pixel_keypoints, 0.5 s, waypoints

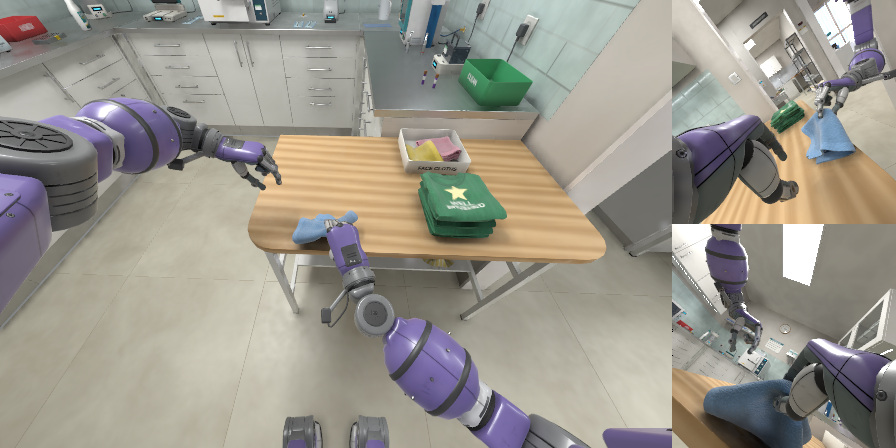R -17 13 541, -27 -33 90, -16 -91 -38, 2, tips 15 34 123, 16 59 124, 6 45 63, -10 43 56. L -173 -106 582, 38 57 73, -93 24 29, 20, tips 15 -22 124, 16 -71 125, 6 -44 74, -10 -40 66. Base. Head 0 52. Camera 1310, 0 -62 -78

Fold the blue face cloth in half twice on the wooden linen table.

R503505474490489482488479489t502513496i502487495m500499501r500499500 L401380500426442502441433498t500499500i500500500m500500500r500500499 B500500500
